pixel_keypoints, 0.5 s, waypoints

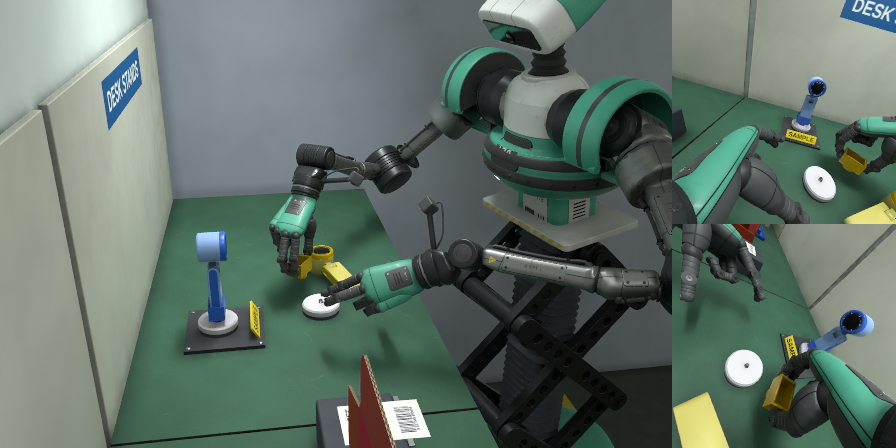R -74 81 1292, 1 91 41, -45 37 -81, 41, tips 15 19 124, 24 75 125, 6 76 125, -10 41 58, -21 41 52. L 35 119 1147, -45 32 83, 83 -18 52, 96, tips 15 11 123, 23 -105 124, 7 -105 125, -10 -40 66, -21 -39 59. Base. Camera 666, -1 -92 -40

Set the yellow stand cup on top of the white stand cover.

R471483475482560468465571483t501515497i499492499m500494499r499502498l500500500 L553572499544587500491609499t500500500i500500500m500500500r500500500l500500499 B500500500
